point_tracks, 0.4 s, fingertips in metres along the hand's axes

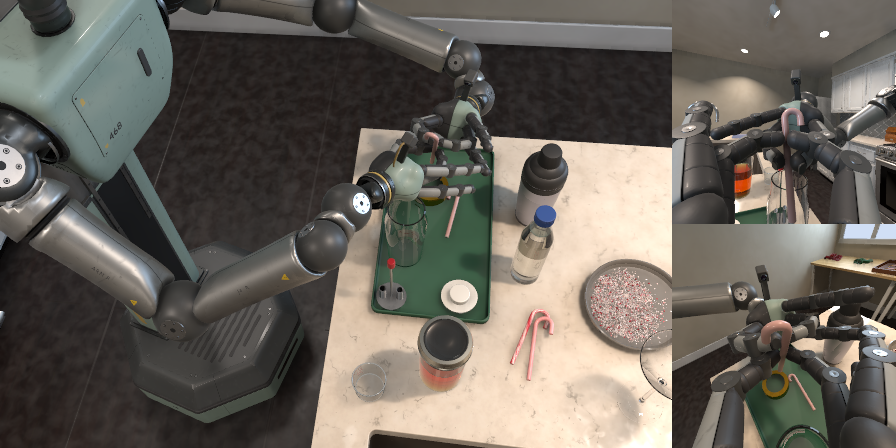R 168 -124 1146, 65 -43 62, 74 56 -38, 3, tips 0 -13 144, 23 87 141, 0 8 146, -23 87 141. L 173 -137 1124, -43 48 -77, -90 -33 29, 2, tips 0 12 130, 23 -85 142, 0 -7 130, -23 -92 138. Camera 1160, -7 -52 -85
0: (390.2, 178.4, 1.071)
1: (426.5, 147.9, 1.151)
2: (436.9, 154.8, 1.142)
3 thumb: (0.000, -0.013, 0.144)
4 index: (0.023, 0.087, 0.141)
5 middle: (0.000, 0.008, 0.146)
6 ring: (-0.023, 0.087, 0.141)
10: (456.8, 117.6, 1.216)
11: (430.5, 140.6, 1.127)
12: (442.4, 144.4, 1.121)
13 thumb: (0.000, 0.012, 0.130)
14 index: (0.023, -0.085, 0.142)
15 middle: (0.000, -0.007, 0.130)
16 ring: (-0.023, -0.092, 0.138)

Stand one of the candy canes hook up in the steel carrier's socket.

0: (390.0, 178.0, 1.071)
1: (426.9, 148.0, 1.149)
2: (436.0, 154.0, 1.142)
3 thumb: (0.000, -0.005, 0.142)
4 index: (0.023, 0.084, 0.143)
5 middle: (0.000, -0.004, 0.141)
6 ring: (-0.023, 0.084, 0.143)
10: (456.8, 117.6, 1.216)
11: (429.6, 140.4, 1.128)
12: (443.1, 144.7, 1.121)
13 thumb: (0.000, 0.013, 0.130)
14 index: (0.023, -0.084, 0.142)
15 middle: (0.000, -0.009, 0.129)
